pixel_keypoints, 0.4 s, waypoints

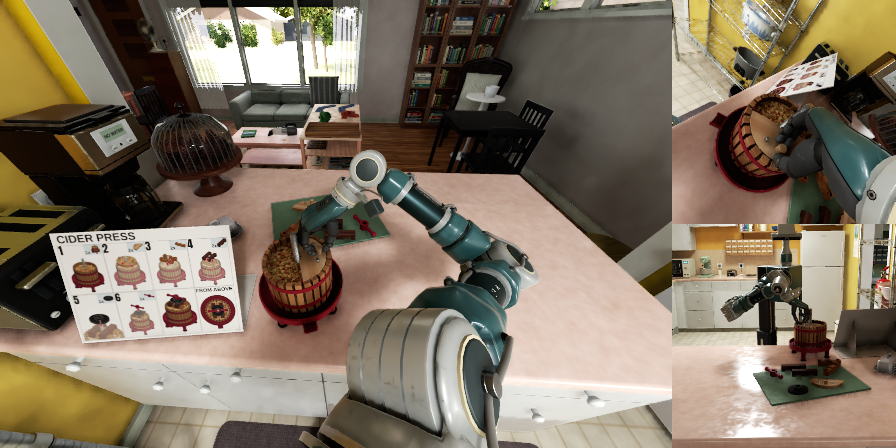R -41 59 542, -3 78 63, -98 10 -17, 15, tips 15 33 124, 24 63 125, 6 63 125, -10 43 56, -22 42 51. Base. Head -61 41. Camera 590, 0 -75 -66

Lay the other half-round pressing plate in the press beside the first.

R480427414489498427471500425t500495500i500502500m500502500r500499504l500499504 B500500500
